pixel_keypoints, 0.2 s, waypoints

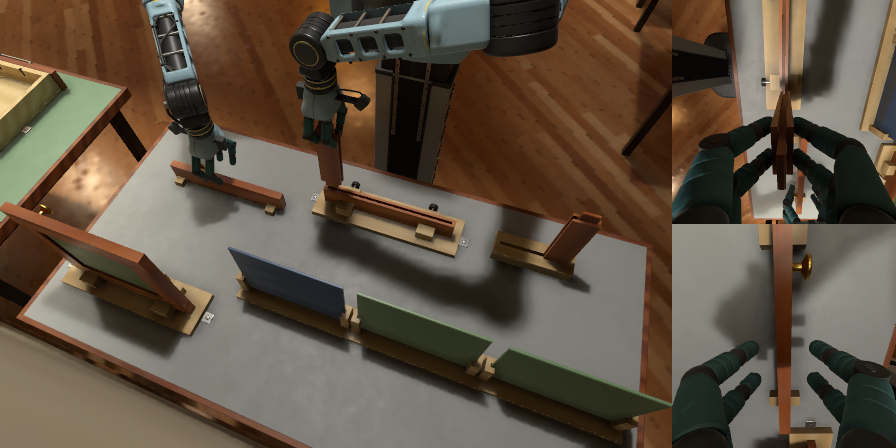R -285 -135 1052, 6 52 85, 38 -80 46, 48, tips 19 -32 131, 19 32 131, -19 32 131, -19 -32 131. L -18 -181 882, 7 52 85, -37 81 -46, 12, tips 19 13 130, 19 -15 131, -19 -15 131, -19 13 130. Base. Camera 910, -6 -52 -85

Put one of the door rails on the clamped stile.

R367365500375434498391399502t500500500i500499501m500499501r500501501 L486300507489372509493362503t500469480i500545463m500544465r500457466 B500500500
